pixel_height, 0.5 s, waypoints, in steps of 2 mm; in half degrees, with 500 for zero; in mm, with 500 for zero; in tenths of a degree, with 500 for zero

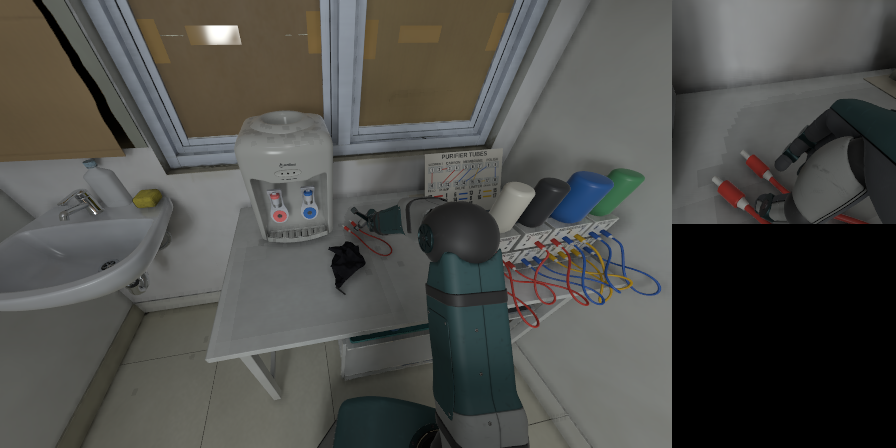R 90 603 671, -50 81 31, 53 0 85, 16, tips 15 25 124, 15 68 126, 6 44 74. Base. Camera 1397, 0 66 75, 100 0 0

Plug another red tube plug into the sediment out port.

R354221389498503501500t500500500i500500500m500500500 B500500500
